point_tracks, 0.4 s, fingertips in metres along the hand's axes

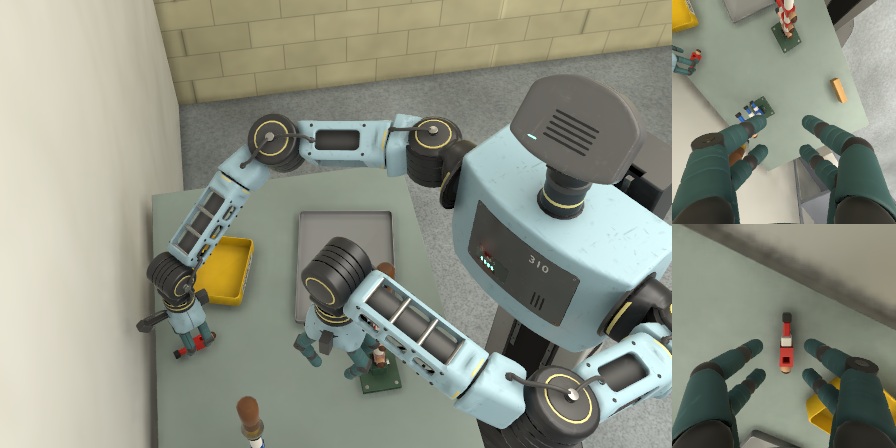R -293 226 1516, 1 60 80, -56 -66 51, 42, tips 19 -29 131, 19 29 131, -19 29 131, -19 -29 131. L 2 193 1095, 1 60 80, 93 29 -23, 36, tips 19 26 131, 19 -26 131, -19 -26 131, -19 26 131. Base. Camera 1403, -1 -60 -80
0: (180.4, 303.4, 1.420)
1: (197.8, 345.2, 1.500)
2: (183.9, 322.8, 1.531)
3 thumb: (0.019, -0.029, 0.131)
4 index: (0.019, 0.029, 0.131)
5 middle: (-0.019, 0.029, 0.131)
6 ring: (-0.019, -0.029, 0.131)
10: (336.1, 312.8, 0.999)
11: (354.4, 360.6, 1.089)
12: (319.1, 348.1, 1.101)
13 thumb: (0.019, 0.026, 0.131)
14 index: (0.019, -0.026, 0.131)
15 middle: (-0.019, -0.026, 0.131)
16 ring: (-0.019, 0.026, 0.131)
base: (0.000, 0.000, 0.000)

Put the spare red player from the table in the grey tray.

0: (184.5, 308.5, 1.447)
1: (201.3, 349.4, 1.527)
2: (187.8, 327.2, 1.558)
3 thumb: (0.019, -0.030, 0.131)
10: (336.1, 312.8, 0.999)
11: (354.6, 360.7, 1.089)
12: (319.0, 348.1, 1.101)
14 index: (0.019, -0.027, 0.131)
15 middle: (-0.019, -0.027, 0.131)
